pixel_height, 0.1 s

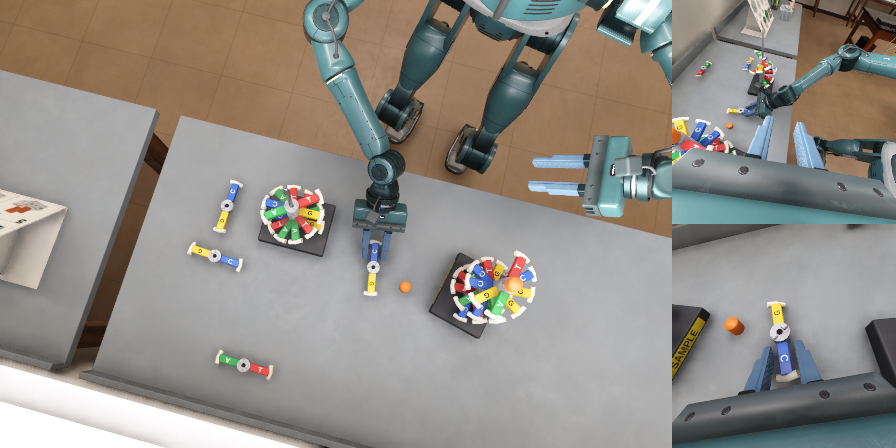R 95 1090 160, -7 67 -74, -99 1 11, 30. L 331 752 237, -79 58 21, 26 0 96, 30. Base. Camera 1110, 1 98 20, 100 -1 0

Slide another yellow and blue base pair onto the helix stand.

R373253018 L539173359 B500500500
